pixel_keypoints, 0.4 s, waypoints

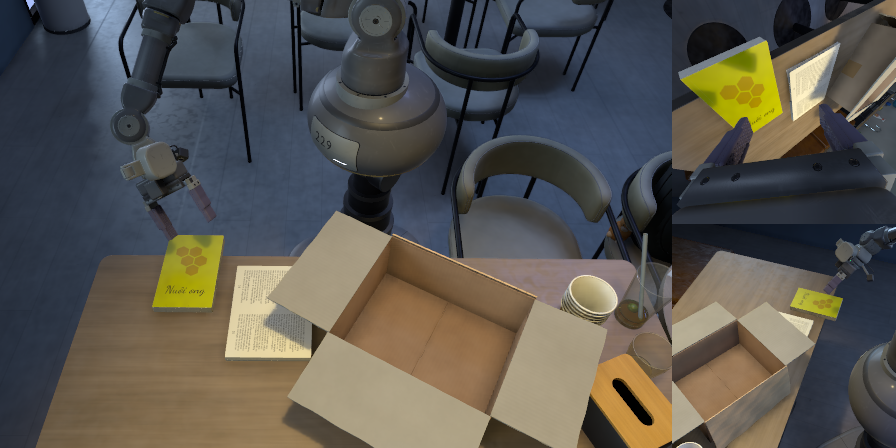R -303 0 1125, 46 86 23, 86 -37 -34, 94. Camera 1723, 3 -66 -75

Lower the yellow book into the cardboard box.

R336411615354492596376457569
